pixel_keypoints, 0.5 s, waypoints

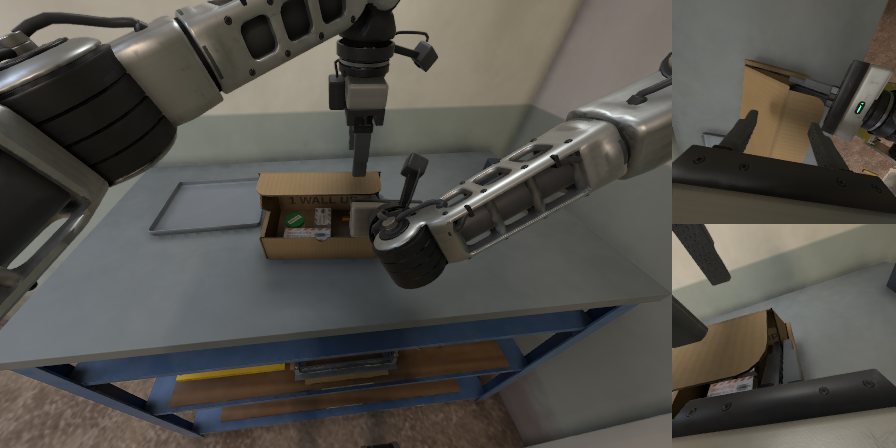R 77 -43 459, -1 -35 94, 100 2 1, 2. L 34 -114 401, -1 69 72, 3 72 -69, 71. Base. Camera 406, 0 -74 -67

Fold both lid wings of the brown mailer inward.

R553499500530464499548465500 L525310573522443563517399554 B500500500
